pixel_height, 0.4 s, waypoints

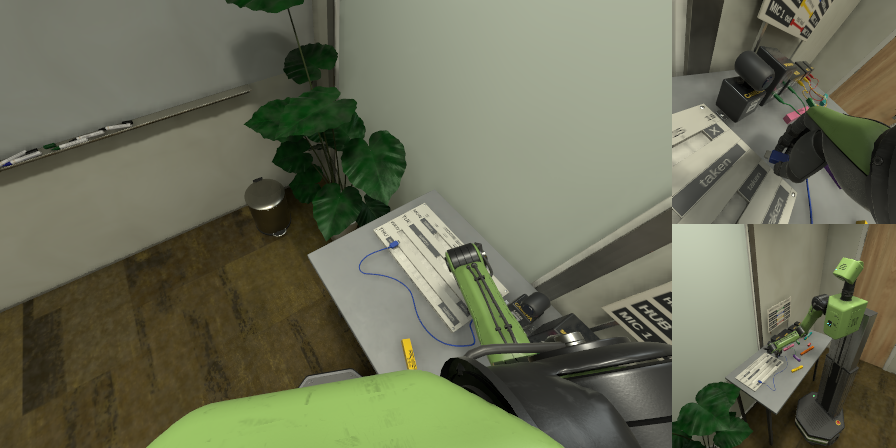R 387 793 209, 3 100 -6, 68 -6 -73, 11, tips 14 33 124, 24 59 126, 5 60 125, -10 42 56. Base. Head -9 57. Camera 845, 0 84 54, 100 0 0

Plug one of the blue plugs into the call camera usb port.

R489328047521523478489t503522491i498487496m500489495r500500500 E501500
